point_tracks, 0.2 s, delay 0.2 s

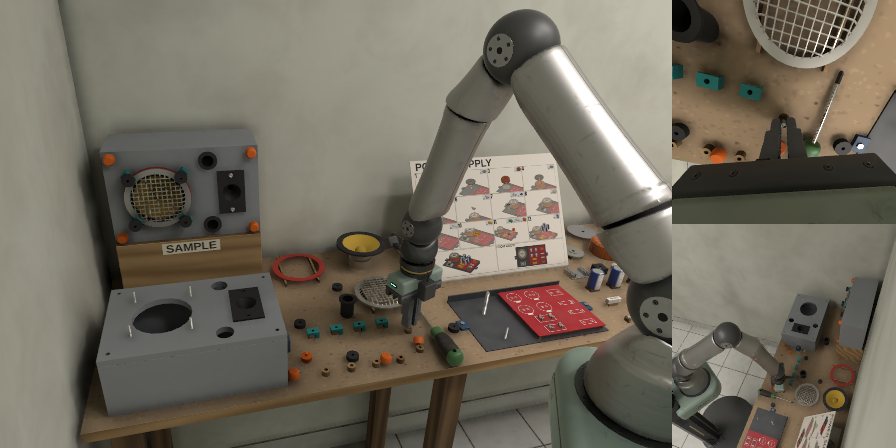R 154 200 1039, -4 89 45, 81 -24 53, 7. Base. Camera 670, 4 -89 -45
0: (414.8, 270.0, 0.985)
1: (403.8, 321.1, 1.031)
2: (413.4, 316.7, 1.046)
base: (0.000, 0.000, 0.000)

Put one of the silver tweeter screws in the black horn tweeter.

0: (398.8, 246.3, 0.953)
1: (389.6, 299.7, 1.002)
2: (396.6, 296.2, 1.013)
